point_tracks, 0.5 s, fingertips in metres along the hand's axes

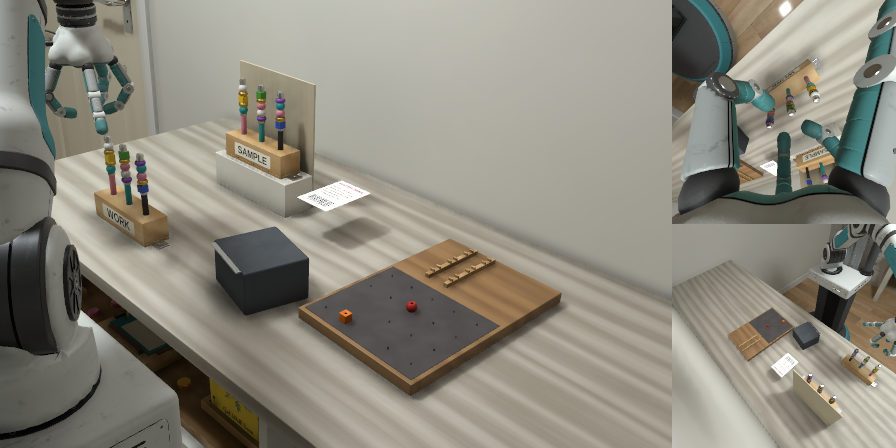R -414 -186 1204, -4 89 46, 71 -30 63, 44, tips 0 -30 133, 112 -36 130, 18 24 133, -18 24 133, -113 -37 129. Base. Camera 622, 3 -89 -46
0: (79.4, 40.8, 1.148)
1: (70.5, 116.4, 1.183)
2: (106.1, 108.6, 1.224)
3 thumb: (0.000, -0.030, 0.133)
4 index: (0.112, -0.036, 0.130)
5 middle: (0.018, 0.024, 0.133)
6 ring: (-0.018, 0.024, 0.133)
7 little: (-0.113, -0.037, 0.129)
base: (0.000, 0.000, 0.000)

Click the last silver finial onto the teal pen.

0: (68.5, 32.5, 1.136)
1: (59.6, 109.2, 1.171)
2: (96.0, 101.7, 1.212)
4 index: (0.113, -0.037, 0.130)
7 little: (-0.112, -0.036, 0.130)
